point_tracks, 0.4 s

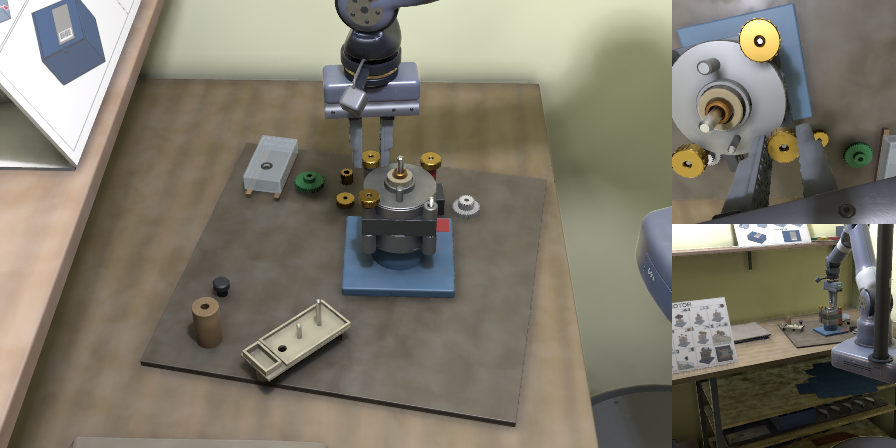R 43 -85 1309, 2 76 65, -100 4 -2, 22. Camera 942, -2 -76 -65
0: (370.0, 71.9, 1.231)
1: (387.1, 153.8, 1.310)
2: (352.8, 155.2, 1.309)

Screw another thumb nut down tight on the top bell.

0: (370.5, 71.7, 1.232)
1: (375.9, 158.0, 1.304)
2: (364.9, 150.7, 1.316)
